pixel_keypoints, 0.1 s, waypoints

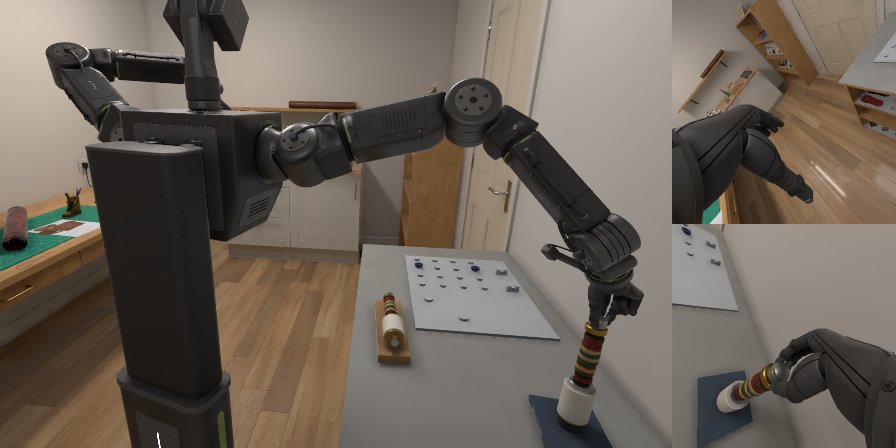R 475 175 692, -1 95 32, 85 -16 50, 18, tips 12 25 104, 20 56 105, 6 56 105, -8 34 52, -17 33 47. L -358 -294 1227, -2 95 31, -38 28 -88, 81, tips 13 10 103, 18 -89 104, 3 -89 105, -11 -90 102, -24 -88 86. Base. Camera 626, 2 -95 -31

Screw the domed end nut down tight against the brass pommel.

R775552500753642514766644483t504523491i498488496m499489495r500500498l500500499 L385303500378363500398360500 B499500500
